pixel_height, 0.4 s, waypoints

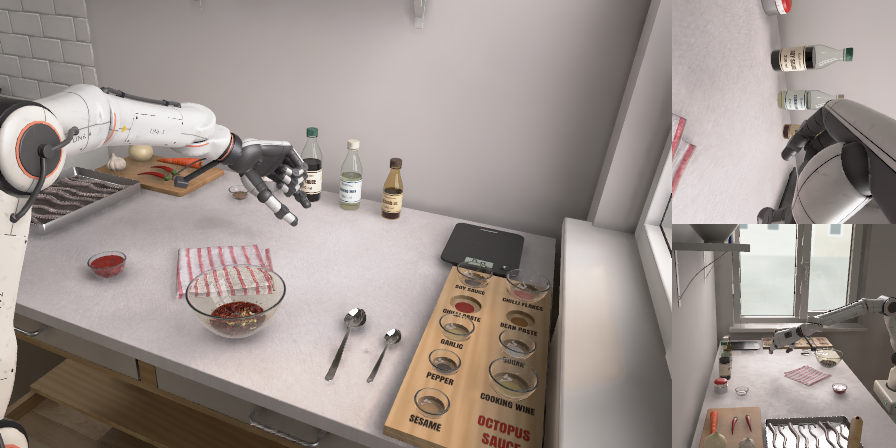R -64 458 1013, 69 70 -17, 25 0 97, 47, tips 21 19 176, 22 113 178, 9 62 105, -14 57 94, -30 55 85. Base. Camera 568, 2 44 90, 100 -5 0

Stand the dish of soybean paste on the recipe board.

R267190102501448501499t500500500i499501500m500500500r500501500l500500499 B500500500
